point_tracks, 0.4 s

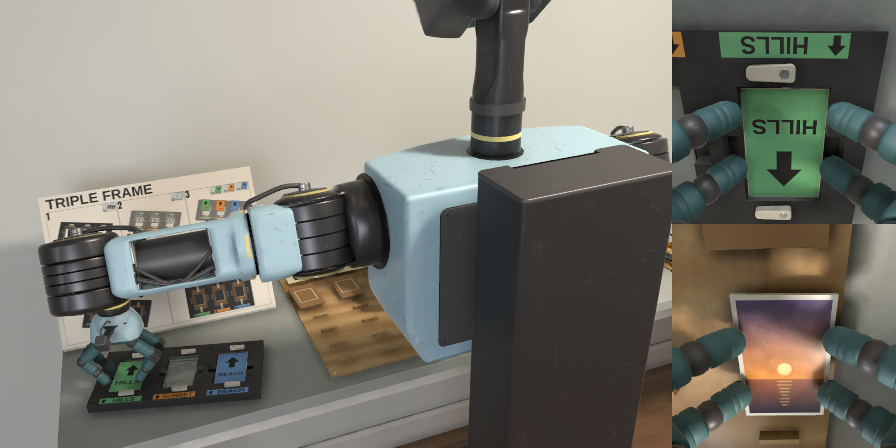R 144 159 1339, 5 90 42, 95 -18 26, 39, tips 19 -27 113, 19 28 113, -19 28 113, -19 -27 113. L -366 270 1146, 7 94 33, -100 8 -3, 44, tips 19 30 115, 19 -30 115, -19 -30 115, -19 30 114. Base. Camera 726, -5 -90 -42
0: (404.9, 248.8, 1.288)
1: (392.0, 303.8, 1.331)
2: (418.5, 297.8, 1.347)
3: (0.019, -0.027, 0.113)
4: (0.019, 0.028, 0.113)
5: (-0.019, 0.028, 0.113)
6: (-0.019, -0.027, 0.113)
10: (113.7, 315.5, 1.107)
11: (107.5, 378.5, 1.145)
12: (144.0, 375.4, 1.147)
13: (0.019, 0.030, 0.115)
14: (0.019, -0.030, 0.115)
15: (-0.019, -0.030, 0.115)
16: (-0.019, 0.030, 0.114)
base: (0.000, 0.000, 0.000)

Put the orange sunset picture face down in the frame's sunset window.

0: (405.0, 249.9, 1.289)
1: (395.4, 304.1, 1.334)
2: (415.3, 299.6, 1.346)
3: (0.019, -0.025, 0.112)
4: (0.019, 0.024, 0.112)
5: (-0.019, 0.024, 0.112)
6: (-0.019, -0.024, 0.112)
10: (112.4, 310.0, 1.103)
11: (106.1, 373.5, 1.141)
12: (143.2, 370.4, 1.142)
14: (0.019, -0.031, 0.115)
15: (-0.019, -0.030, 0.114)
